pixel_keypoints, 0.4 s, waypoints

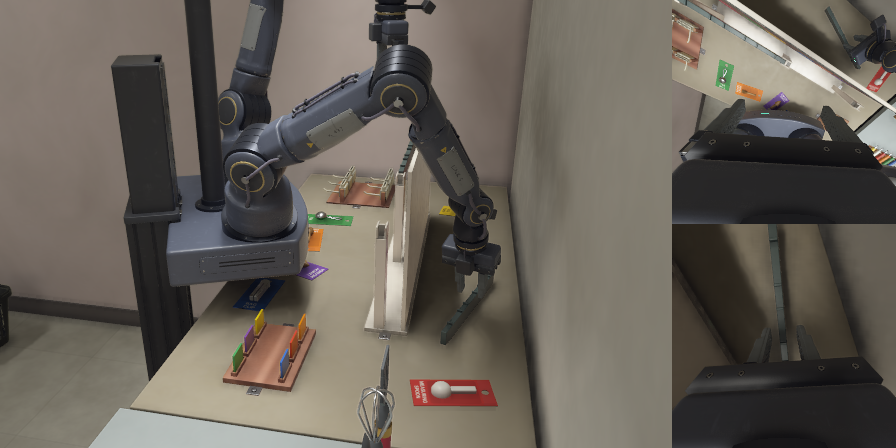R 291 139 1321, 14 79 59, 85 21 -48, 36. L 118 -331 1375, 0 92 40, 21 39 -90, 110. Base. Camera 717, 0 -92 -40

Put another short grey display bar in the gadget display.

R631543515620602514644612514 L553194500560286500544271500 B500500500
